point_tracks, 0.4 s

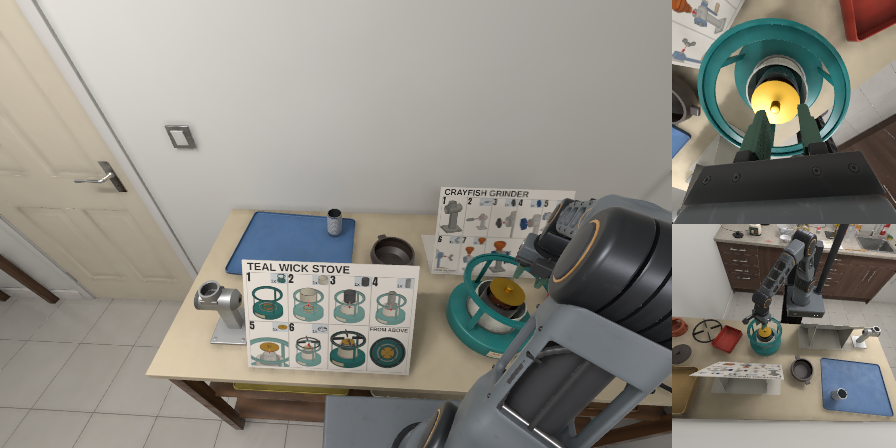R 464 122 625, 8 68 73, 78 42 -47, 34. Base. Head 2 43. Camera 751, 0 -73 -68
0: (555.9, 243.1, 0.537)
1: (516.2, 268.5, 0.638)
2: (541.4, 280.0, 0.612)
base: (0.000, 0.000, 0.000)
head: (0.036, 0.750)

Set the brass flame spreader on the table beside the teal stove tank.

0: (545.7, 242.8, 0.545)
1: (507.3, 268.0, 0.645)
2: (531.8, 279.5, 0.620)
